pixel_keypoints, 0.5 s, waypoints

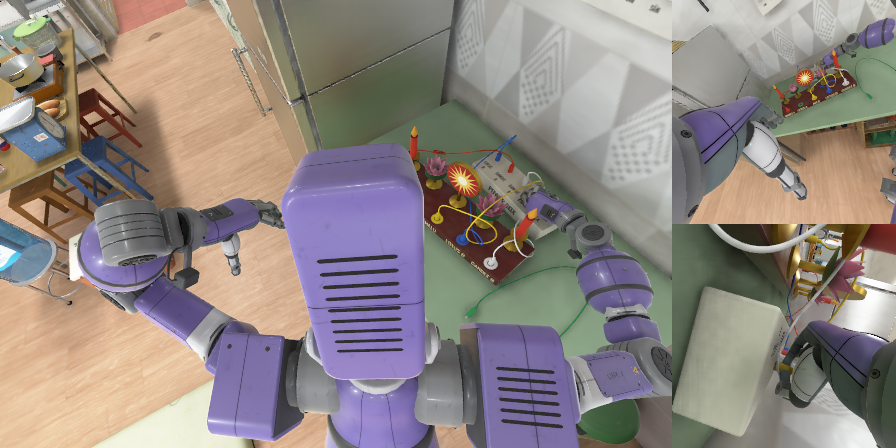R 595 -94 933, 42 -58 70, -91 -28 31, 1, tips 16 35 106, 18 57 108, 7 45 63, -10 43 56. L -142 39 586, 17 49 85, -63 72 -29, 96, tips 15 12 123, 21 -106 124, 4 -106 125, -13 -107 122. Base. Camera 924, -17 -49 -85

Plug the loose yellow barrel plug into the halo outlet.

R703485498705451500700449497t503516491i504484490m500499500r500499500 L392479499400566499444496499 B499500500
